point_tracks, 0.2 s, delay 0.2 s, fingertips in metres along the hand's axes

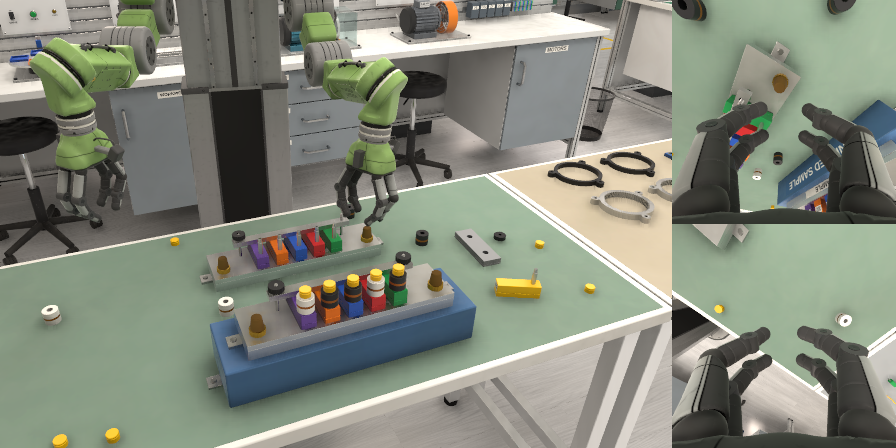R -430 -30 1042, 1 85 52, -44 47 -76, 29, tips 18 -22 146, 18 23 146, -18 22 146, -18 -23 146. L 54 -23 1138, -11 90 42, 77 34 -54, 38, tips 18 27 147, 18 -27 147, -18 -26 147, -18 26 146. Base. Camera 680, 0 -85 -52
0: (81.8, 144.8, 0.980)
1: (107.5, 200.3, 1.061)
2: (86.9, 212.4, 1.024)
3 thumb: (0.018, -0.022, 0.146)
4 index: (0.018, 0.023, 0.146)
5 middle: (-0.018, 0.022, 0.146)
6 ring: (-0.018, -0.023, 0.146)
10: (370.7, 153.4, 1.088)
11: (374.2, 216.3, 1.123)
12: (350.9, 206.6, 1.154)
13 thumb: (0.018, 0.027, 0.147)
14 index: (0.018, -0.027, 0.147)
15 middle: (-0.018, -0.026, 0.147)
16 ring: (-0.018, 0.026, 0.146)
base: (0.000, 0.000, 0.000)

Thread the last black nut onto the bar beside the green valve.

0: (81.9, 145.0, 0.980)
1: (107.6, 200.4, 1.061)
2: (86.8, 212.6, 1.023)
3 thumb: (0.018, -0.023, 0.146)
10: (419.9, 153.4, 1.109)
11: (430.3, 212.0, 1.154)
12: (401.3, 211.1, 1.156)
14 index: (0.018, -0.026, 0.147)
15 middle: (-0.018, -0.027, 0.147)
16 ring: (-0.018, 0.026, 0.147)
